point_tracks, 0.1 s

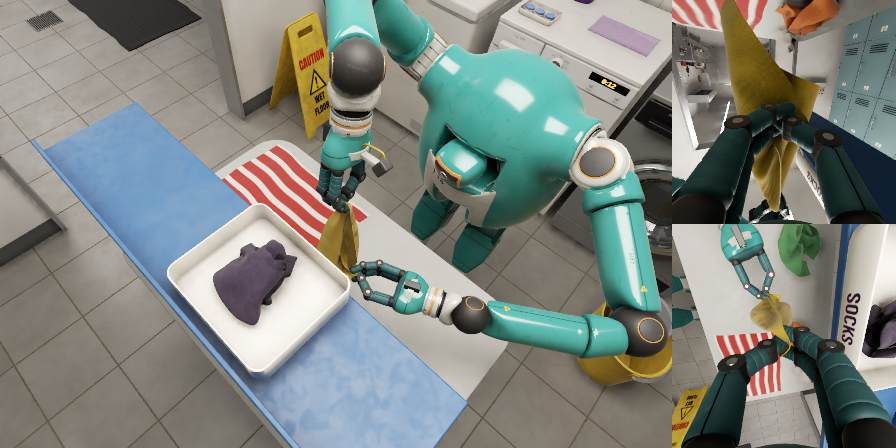R 8 -38 710, -8 70 71, -69 47 -55, 0, tips 0 -4 145, 12 0 146, -12 0 146. L 43 106 875, -91 -29 28, -40 76 -51, 0, tips 0 -6 142, 12 4 143, -12 -2 147. Base. Camera 1809, 2 -55 -83
0: (347.0, 140.8, 0.625)
1: (343.7, 197.9, 0.715)
2: (335.6, 203.2, 0.704)
3: (0.000, -0.004, 0.145)
4: (0.012, 0.000, 0.146)
5: (-0.012, 0.000, 0.146)
10: (411.7, 293.7, 0.841)
11: (354.1, 278.0, 0.870)
12: (357.7, 270.1, 0.880)
13: (0.000, -0.006, 0.142)
14: (0.012, 0.004, 0.143)
15: (-0.012, -0.002, 0.147)
base: (0.000, 0.000, 0.000)

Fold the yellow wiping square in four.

0: (347.1, 140.6, 0.625)
1: (343.8, 197.7, 0.715)
2: (335.7, 203.0, 0.704)
3: (0.000, 0.026, 0.123)
4: (0.012, -0.022, 0.131)
5: (-0.012, -0.025, 0.131)
10: (411.9, 293.7, 0.841)
11: (354.3, 278.0, 0.870)
12: (357.9, 270.0, 0.880)
13: (0.000, -0.005, 0.139)
14: (0.012, 0.000, 0.143)
15: (-0.012, 0.001, 0.142)
